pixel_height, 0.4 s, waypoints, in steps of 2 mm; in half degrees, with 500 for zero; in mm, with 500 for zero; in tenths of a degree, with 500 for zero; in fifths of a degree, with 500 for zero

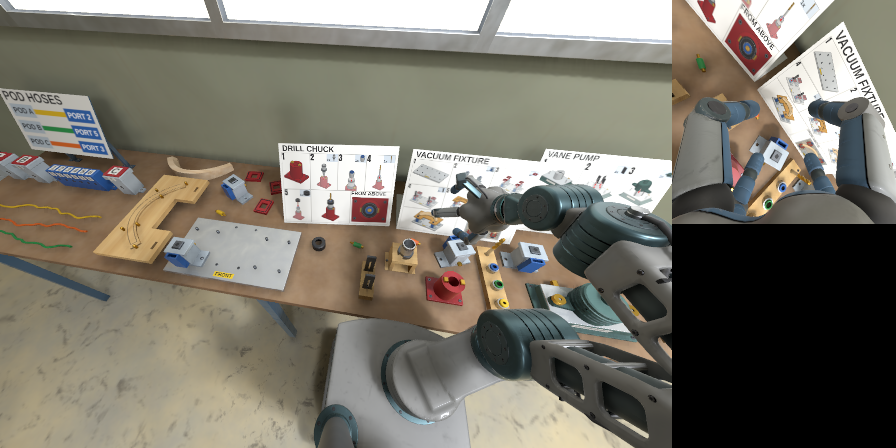R 324 463 382, -4 78 62, 100 -2 8, 91, tips 0 -55 158, 55 0 157, 0 55 158, -55 0 158. Base. Head 10 54. Camera 1548, 0 81 59, 100 0 0

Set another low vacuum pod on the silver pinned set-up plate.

R470214541499543500501t500500500i500500500r500500500 B500500500
